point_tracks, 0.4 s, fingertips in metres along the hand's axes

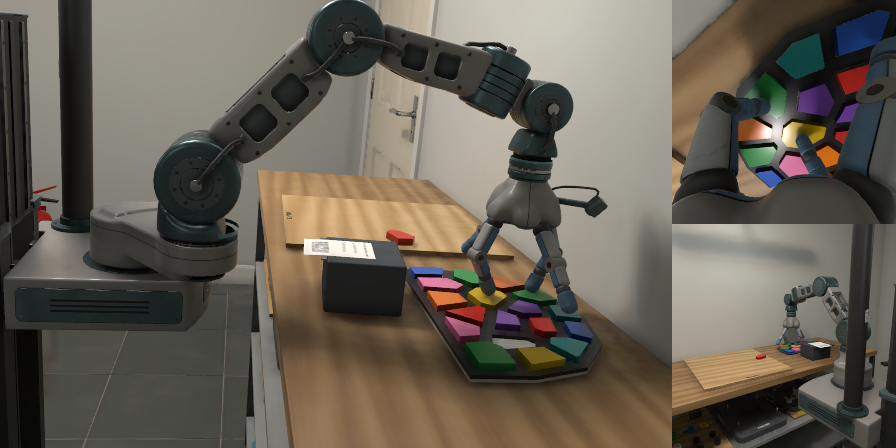R 261 87 994, -8 96 26, -93 2 -37, 56, tips 0 -37 157, 123 0 139, 0 38 157, -124 0 138. Base. Camera 359, 9 -96 -26
0: (523.1, 203.6, 0.963)
1: (531.4, 280.4, 1.009)
2: (488.8, 283.1, 0.980)
3 thumb: (0.000, -0.037, 0.157)
4 index: (0.123, 0.000, 0.139)
5 middle: (0.000, 0.038, 0.157)
6 ring: (-0.124, 0.000, 0.138)
base: (0.000, 0.000, 0.000)

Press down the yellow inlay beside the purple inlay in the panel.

0: (523.0, 196.1, 0.962)
1: (528.5, 272.9, 1.008)
2: (491.7, 276.1, 0.979)
3 thumb: (0.000, -0.034, 0.157)
4 index: (0.124, 0.000, 0.138)
5 middle: (0.000, 0.034, 0.158)
